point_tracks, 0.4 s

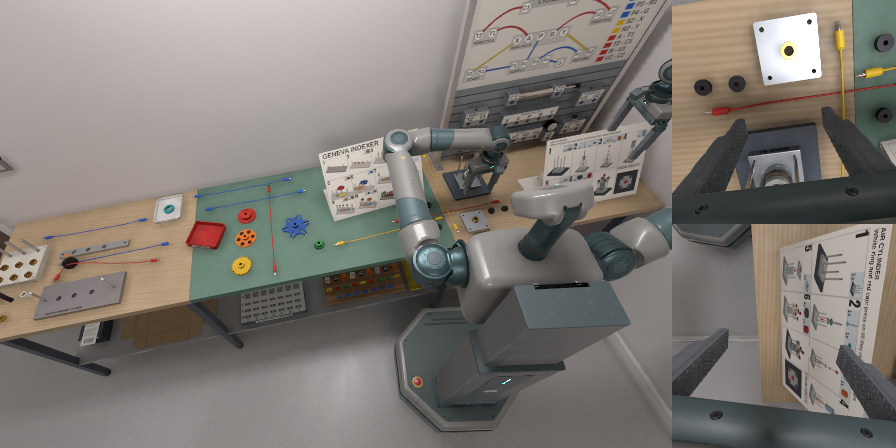R 966 -278 1135, 8 58 81, -2 -81 58, 128. L 569 -138 1352, 8 58 81, -98 19 -4, 88. Base. Camera 1192, -8 -57 -82
0: (646.0, 109.9, 1.037)
1: (633.9, 155.6, 1.092)
2: (611.3, 125.9, 1.178)
10: (485.5, 167.3, 1.254)
11: (464.0, 191.1, 1.350)
12: (489.9, 186.1, 1.354)
base: (0.000, 0.000, 0.000)

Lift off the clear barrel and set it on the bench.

0: (646.0, 109.9, 1.037)
1: (633.9, 155.6, 1.092)
2: (611.4, 126.0, 1.178)
10: (485.5, 133.1, 1.253)
11: (465.1, 159.0, 1.349)
12: (488.7, 154.6, 1.353)
